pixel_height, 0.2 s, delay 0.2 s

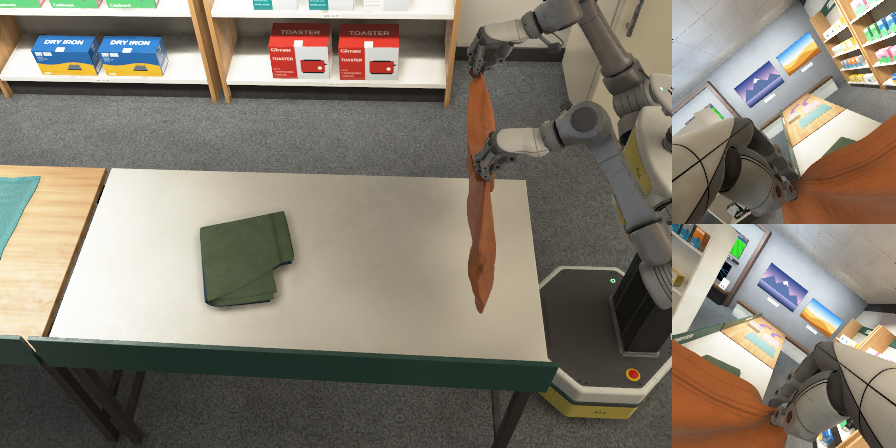R 306 1107 1322, -34 94 2, -94 -34 6, 0, tips 17 42 134, 26 55 136, 4 54 135, -11 51 131. L 284 1107 991, -34 94 2, 94 34 -7, 0, tips 17 -44 134, 26 -58 137, 5 -60 136, -11 -51 132. Base. Camera 1693, -3 79 61, 100 4 0

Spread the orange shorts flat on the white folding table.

R478067587t507545473i492472485m501488493r500501500 L488167588t506457474i493528485m501514492r500499500
